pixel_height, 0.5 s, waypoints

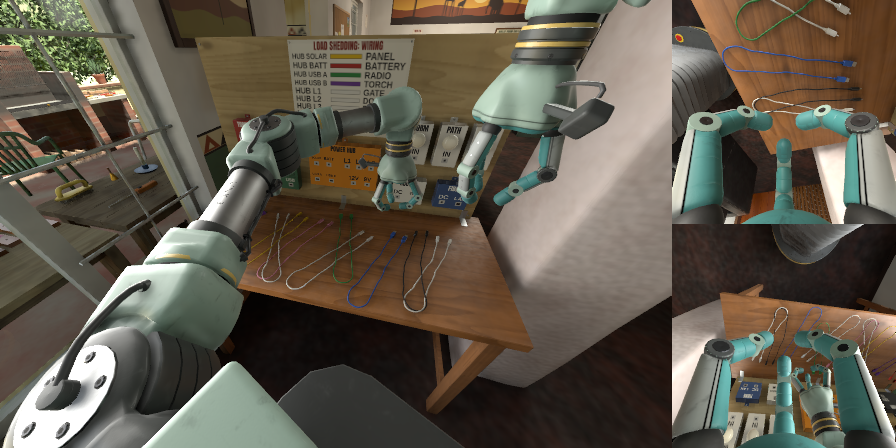R 212 161 283, 0 100 0, -81 0 59, 29, tips 0 -23 146, 20 11 147, -20 11 147. L 157 341 513, 8 100 -2, -4 2 100, 29, tips 0 23 133, 20 -11 132, -19 -11 132. Base. Head 36 38. Camera 605, 0 62 79, 100 0 0

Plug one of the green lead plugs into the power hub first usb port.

R483189445500500500501t500500500i500500500m500500500 L394210252503516508500t500500500i501500500m499500500
